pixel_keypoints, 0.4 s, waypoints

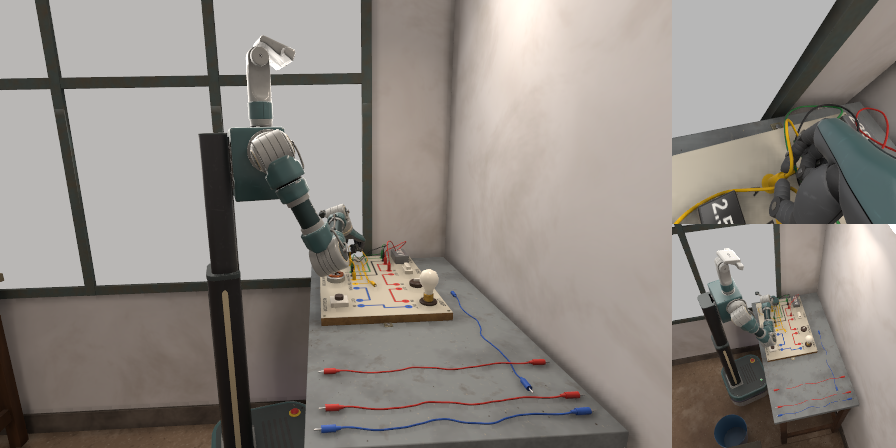R 57 130 1569, -7 95 32, 72 -17 67, 1, tips 17 34 107, 19 57 108, 6 44 71, -10 40 63, -21 39 57. Base. Camera 1323, -2 -98 -22

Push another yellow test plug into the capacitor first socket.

R515505500512547502514545498t504525483i506477482m500500496r500500496l500500497 B500500500
